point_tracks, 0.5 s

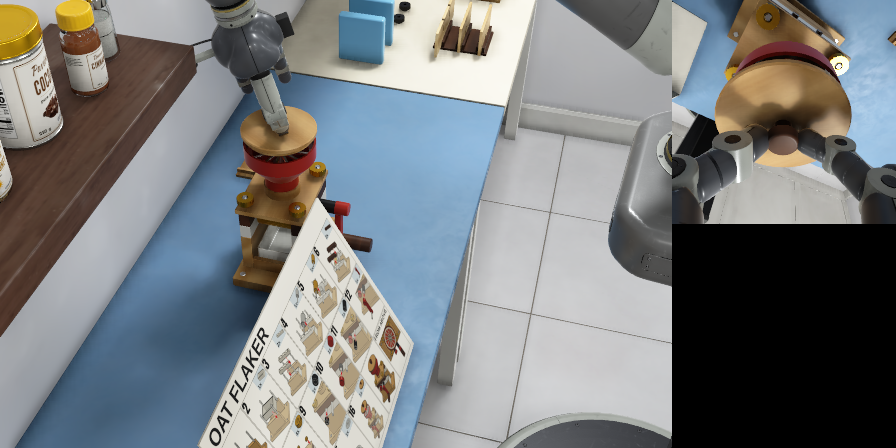R -89 -165 1377, 25 67 69, -23 -65 72, 19, tips 0 -23 175, 30 100 175, 0 19 177, -30 95 177. Base. Camera 1098, -1 -74 -67
0: (249.6, 47.3, 1.294)
1: (277.7, 119.7, 1.363)
2: (272.8, 104.8, 1.391)
3: (0.000, -0.023, 0.175)
4: (0.030, 0.100, 0.175)
5: (0.000, 0.019, 0.177)
6: (-0.030, 0.095, 0.177)
base: (0.000, 0.000, 0.000)

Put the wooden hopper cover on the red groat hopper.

0: (250.4, 57.0, 1.306)
1: (277.6, 124.9, 1.381)
2: (274.5, 115.6, 1.398)
3: (0.000, -0.012, 0.171)
4: (0.030, 0.099, 0.175)
5: (0.000, 0.002, 0.170)
